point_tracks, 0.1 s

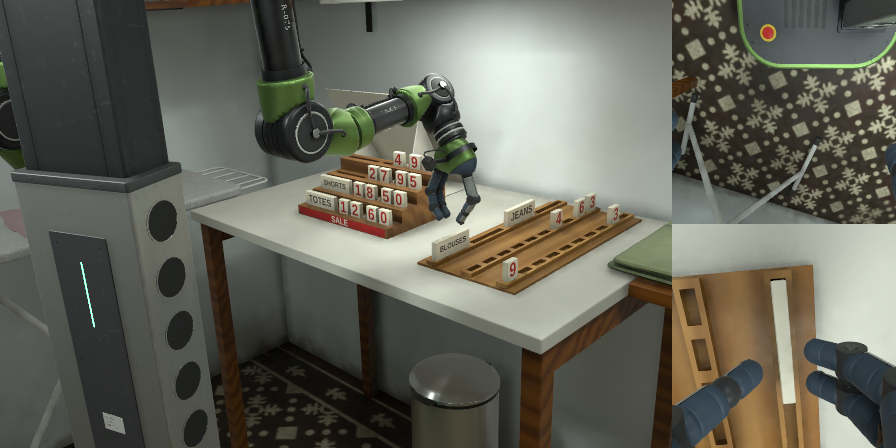R 232 -20 1360, -1 95 31, -68 -24 69, 26, tips 0 -22 146, 12 21 146, -12 21 146. L -447 190 1457, 8 93 35, -54 33 -77, 126, tips 0 75 145, 12 -74 147, -12 -74 147. Base. Camera 1398, -7 -94 -33
0: (454.5, 154.3, 1.322)
1: (460.1, 215.6, 1.344)
2: (441.7, 210.4, 1.376)
3: (0.000, -0.022, 0.146)
4: (0.012, 0.021, 0.146)
5: (-0.012, 0.021, 0.146)
10: (116.0, 260.2, 1.416)
11: (99.3, 326.7, 1.401)
12: (152.4, 297.2, 1.514)
13: (0.000, 0.075, 0.145)
14: (0.012, -0.074, 0.147)
15: (-0.012, -0.074, 0.147)
base: (0.000, 0.000, 0.000)

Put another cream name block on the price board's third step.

0: (455.9, 164.8, 1.327)
1: (460.8, 225.7, 1.349)
2: (442.9, 220.0, 1.382)
5: (-0.012, 0.022, 0.146)
10: (116.2, 260.1, 1.416)
11: (99.5, 326.6, 1.401)
12: (152.5, 297.1, 1.513)
